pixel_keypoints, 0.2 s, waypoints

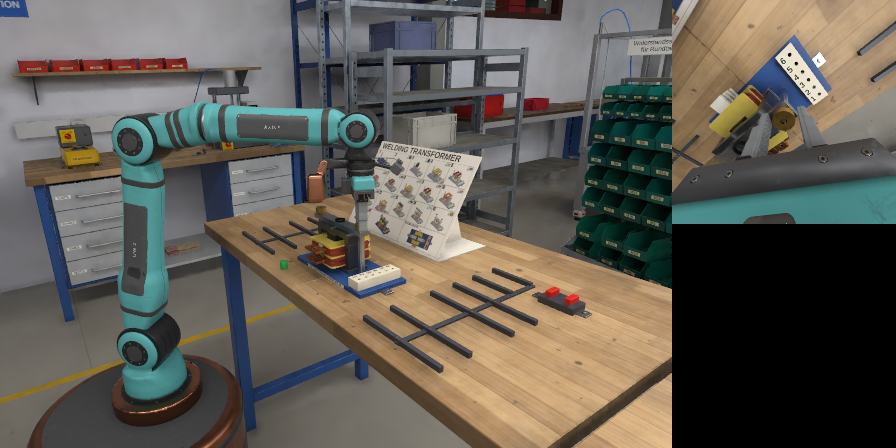R 61 -1 1123, 3 95 31, 9 31 -95, 37. Base. Camera 495, -3 -95 -31

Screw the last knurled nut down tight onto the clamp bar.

R523424500523491503526503497 B500500500
